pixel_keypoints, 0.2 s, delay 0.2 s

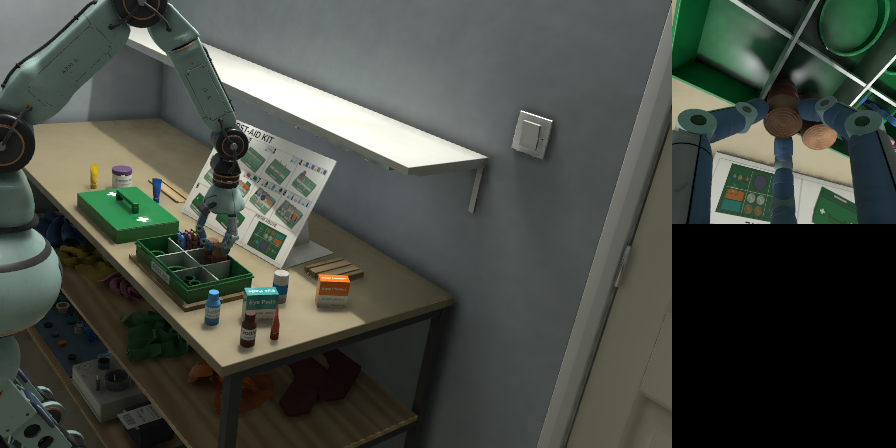R -270 48 1648, -14 92 37, -62 -37 69, 30, tips 0 -24 146, 19 11 147, -21 11 146. Base. Camera 779, 14 -92 -38

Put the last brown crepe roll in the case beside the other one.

R388459501388535504380527498t500504499i495496497m505497498 B500500500
